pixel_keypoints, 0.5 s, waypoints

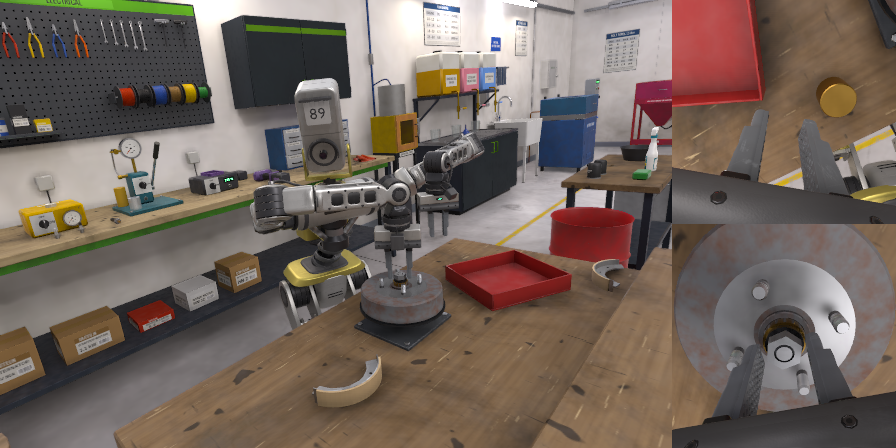R 161 123 1021, 10 96 28, 98 -5 -18, 36. L 305 24 1207, 10 96 28, -100 9 3, 27. Base. Camera 567, -10 -95 -28

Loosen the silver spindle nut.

R560504500558571500566572500 L599452500 B500500500
